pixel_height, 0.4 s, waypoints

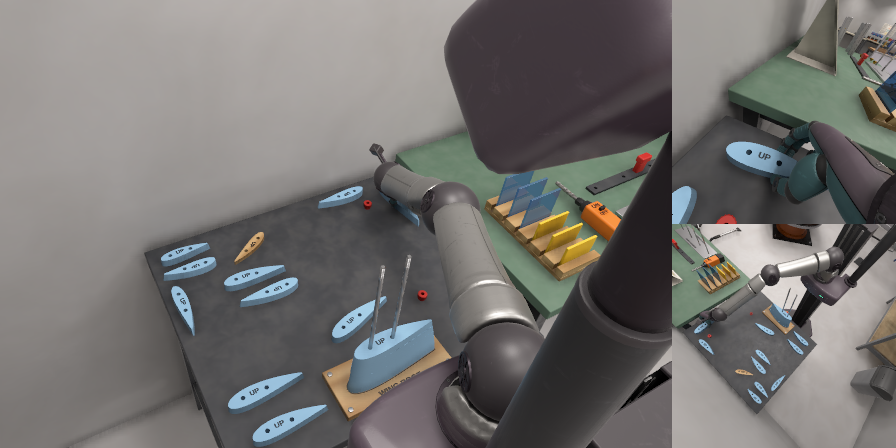R 222 1022 1113, -16 94 30, 88 0 47, 29, tips 16 26 124, 24 70 125, 6 70 125, -10 40 64, -21 39 57. Base. Camera 1041, 3 71 71, 100 -4 0

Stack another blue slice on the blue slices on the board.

R402193067500499500484t501521494i499488497m500489496r500500496l501500497 B500500500
